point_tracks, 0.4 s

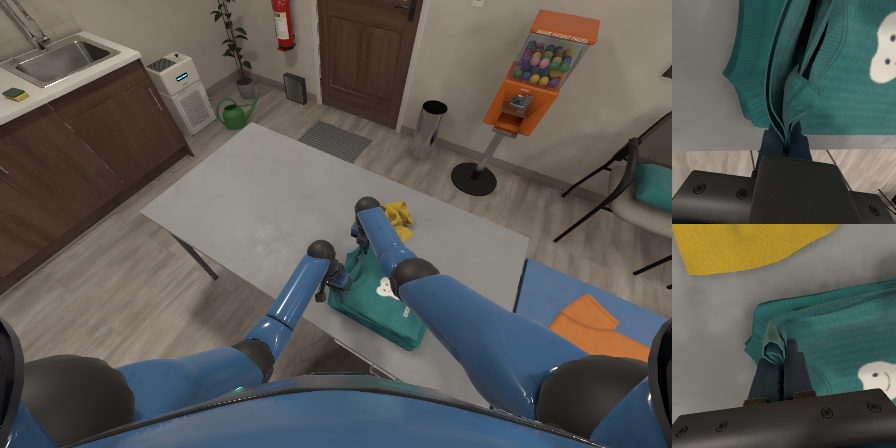R 108 84 1001, 6 58 81, 88 35 -32, 9. L 15 226 906, 25 65 72, 85 21 -48, 9. Base. Head 0 56. Camera 1754, 0 -56 -83
0: (365.5, 227.2, 0.904)
1: (360.8, 244.3, 1.006)
2: (368.0, 247.3, 0.997)
10: (330.0, 272.0, 0.820)
11: (343.2, 292.3, 0.899)
12: (335.7, 289.5, 0.913)
base: (0.000, 0.000, 0.000)
head: (0.000, 0.977)

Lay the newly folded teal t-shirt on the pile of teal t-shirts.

0: (365.5, 227.1, 0.904)
1: (361.5, 244.5, 1.005)
2: (367.5, 246.9, 0.997)
10: (330.0, 271.9, 0.820)
11: (342.6, 292.0, 0.900)
12: (336.2, 289.6, 0.912)
head: (-0.002, 0.978)
